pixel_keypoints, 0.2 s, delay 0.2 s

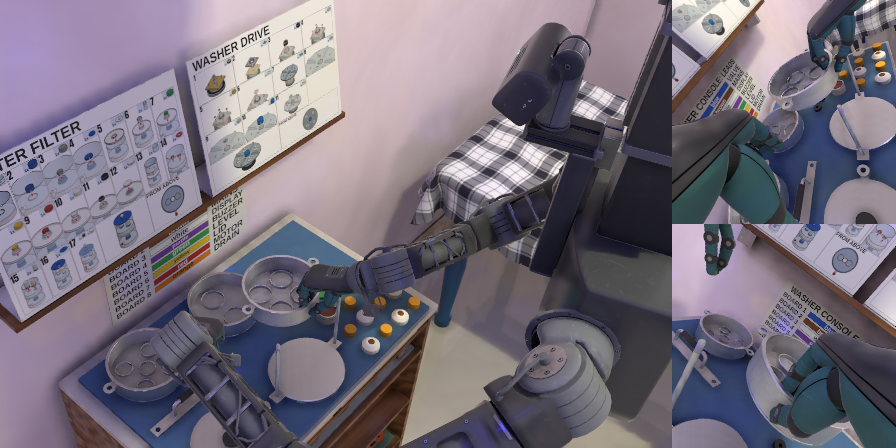R -53 172 1558, -32 64 70, -88 -47 3, 0, tips 17 40 124, 21 54 126, 5 50 124, -13 49 121. L -226 253 1383, -7 73 69, -8 68 -73, 96, tips 15 12 123, 21 -106 124, 4 -106 125, -13 -107 122. Base. Camera 1390, 7 -73 -68

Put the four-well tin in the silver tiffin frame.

R521605463506662465496655465t502535480i498475487m500493497r502494497 L372643500 B500500500
